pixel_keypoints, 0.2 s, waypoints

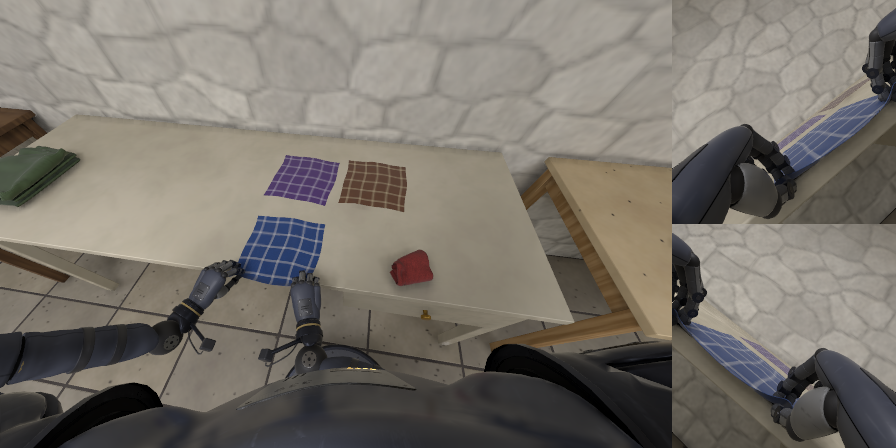R -105 174 665, -12 -17 98, -12 -98 -18, 1, tips 16 39 123, 21 54 125, 4 57 125, -13 52 121, -27 54 109. L -293 152 681, 31 -11 94, -31 93 21, 2, tips 16 -40 123, 21 -55 124, 4 -58 125, -13 -54 121, -28 -55 109. Base. Head -5 55. Camera 1454, 0 -57 -82

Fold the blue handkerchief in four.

R461610484464586486463580490t500501500i500499500m500500500r500500500l500500500 L368588484401572487403567490t499499500i500501499m500500500r500499500l500500500 B500500500
